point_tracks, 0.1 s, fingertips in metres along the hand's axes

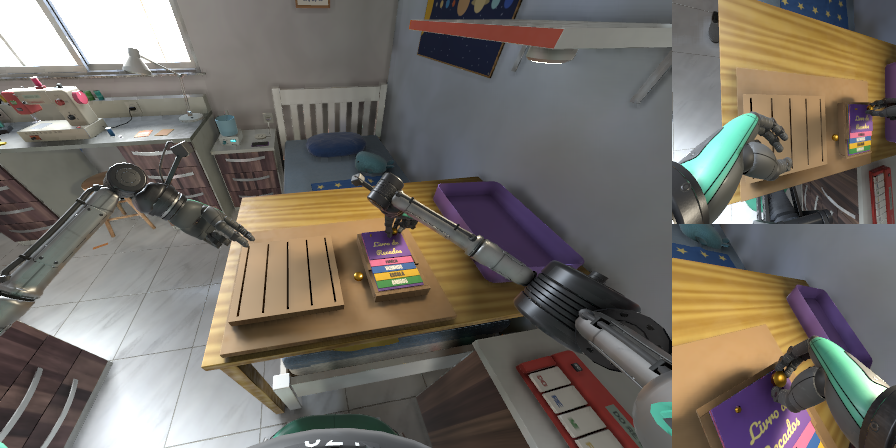R 174 19 668, 0 73 69, 76 -44 47, 21, tips 15 27 125, 24 63 126, 6 63 126, -10 41 56, -22 42 51. L -206 33 501, 82 57 5, 12 -7 -99, 21, tips 11 -37 124, 21 -80 125, 4 -67 125, -10 -40 66, -22 -39 59. Base. Head -2 41. Camera 556, 0 -73 -69
0: (401.7, 196.8, 0.586)
1: (388.9, 232.5, 0.658)
2: (397.8, 226.2, 0.678)
3 thumb: (0.015, 0.027, 0.125)
4 index: (0.024, 0.063, 0.126)
5 middle: (0.006, 0.063, 0.126)
6 ring: (-0.010, 0.041, 0.056)
7 little: (-0.022, 0.042, 0.051)
10: (197.0, 207.0, 0.494)
11: (239.8, 237.9, 0.480)
12: (245.3, 238.0, 0.521)
13 thumb: (0.011, -0.037, 0.124)
14 index: (0.021, -0.080, 0.125)
15 middle: (0.004, -0.067, 0.125)
16 ring: (-0.010, -0.040, 0.066)
17 little: (-0.022, -0.039, 0.059)
base: (0.000, 0.000, 0.000)
head: (-0.030, 0.711)

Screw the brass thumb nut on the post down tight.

0: (401.1, 197.0, 0.584)
1: (389.2, 233.8, 0.654)
2: (396.4, 225.5, 0.679)
3 thumb: (0.015, 0.025, 0.125)
4 index: (0.024, 0.065, 0.126)
5 middle: (0.006, 0.066, 0.126)
7 little: (-0.021, 0.041, 0.051)
10: (197.0, 207.1, 0.494)
11: (239.8, 237.9, 0.480)
12: (245.2, 238.1, 0.521)
14 index: (0.020, -0.080, 0.125)
17 little: (-0.021, -0.039, 0.060)
